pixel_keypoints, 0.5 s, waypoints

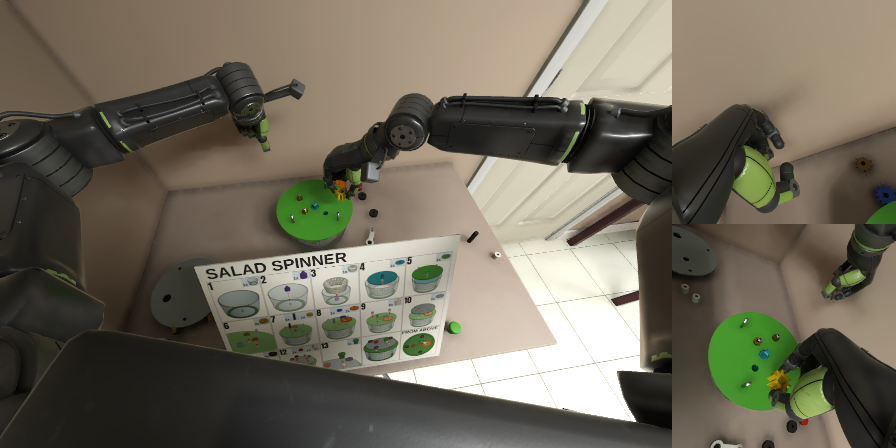R 14 -73 559, 1 56 83, -89 -38 26, 10, tips 15 31 124, 15 66 125, 7 45 62, -10 42 56, -22 41 51. L -185 -208 641, 0 55 84, 34 78 -52, 9, tips 17 -30 106, 18 -65 108, 6 -44 74, -10 -40 66, -22 -39 60. Base. Head 9 56. Camera 609, 0 -56 -83

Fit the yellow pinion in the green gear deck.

R471396578479457568472452563t501515496i502485496m500500500r500500500l501500501 L415313500430386497427373503t500500500i500500500m500500500r500500500l500500500 B500500500
